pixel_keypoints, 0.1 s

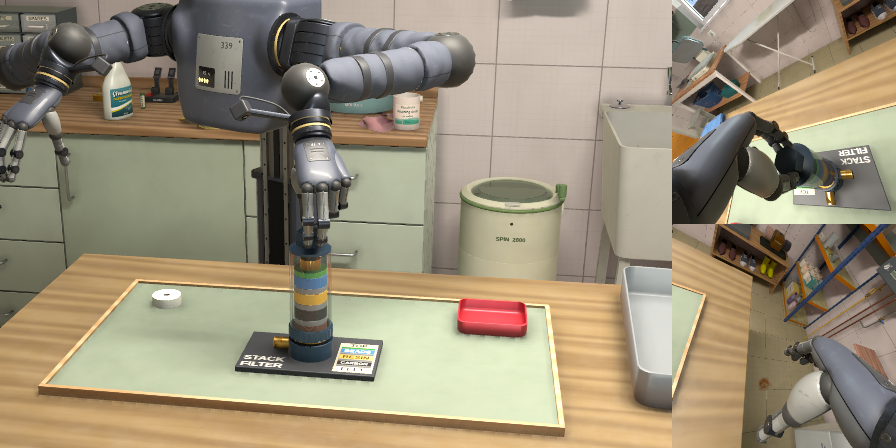R -509 -97 1664, 0 95 33, -58 26 -77, 96, tips 15 -12 123, 21 106 124, 4 106 125, -13 107 122, -28 104 102. L -37 13 1431, 0 95 32, -23 -32 92, 31, tips 15 -24 124, 24 -69 125, 6 -70 125, -10 -42 56, -22 -41 52. Base. Camera 693, 0 -95 -33

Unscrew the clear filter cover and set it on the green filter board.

R196310500 L473394499466508492482517507t502480494i499511497m500510496r500500500l501500500 B500500500
